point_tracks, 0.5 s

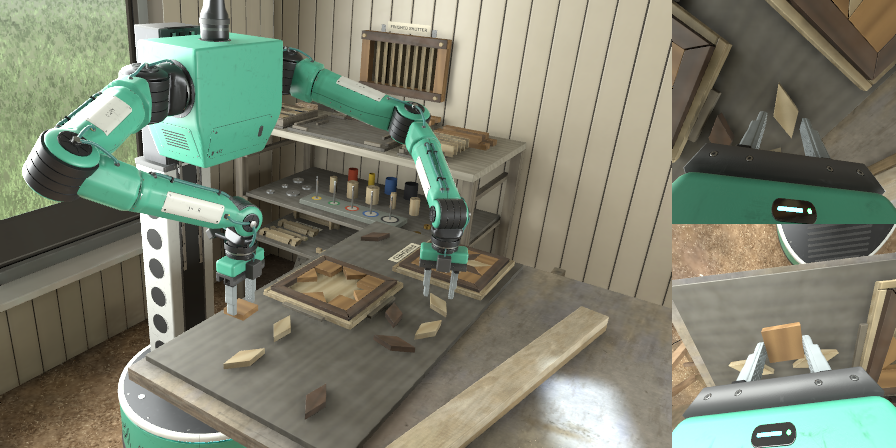R -211 176 1359, -6 92 39, 49 -31 81, 53. L 254 168 1511, -5 92 39, 99 10 -10, 50. Base. Camera 1511, 5 -92 -39
0: (239.9, 253.4, 1.312)
1: (229.6, 309.0, 1.329)
2: (250.1, 295.3, 1.388)
10: (443.7, 247.0, 1.464)
11: (452.1, 292.4, 1.508)
12: (423.6, 289.3, 1.515)
base: (0.000, 0.000, 0.000)

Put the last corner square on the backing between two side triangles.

0: (274.2, 236.1, 1.403)
1: (264.5, 287.7, 1.423)
2: (281.8, 276.9, 1.477)
10: (443.8, 246.9, 1.464)
11: (452.2, 292.3, 1.508)
12: (423.8, 289.2, 1.515)
